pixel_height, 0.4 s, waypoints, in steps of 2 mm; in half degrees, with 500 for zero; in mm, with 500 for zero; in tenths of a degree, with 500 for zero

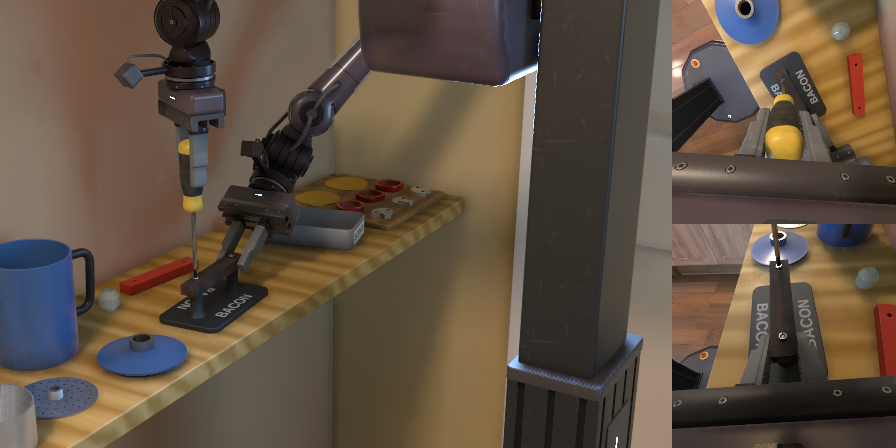R -146 597 1520, -35 56 -75, -91 0 42, 25. L -189 435 1424, 0 100 0, -51 0 86, 28. Base. Camera 1500, 0 33 94, 100 -1 0

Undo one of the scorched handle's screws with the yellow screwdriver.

R233259451500500500476 L191177529501396500472 B500500500
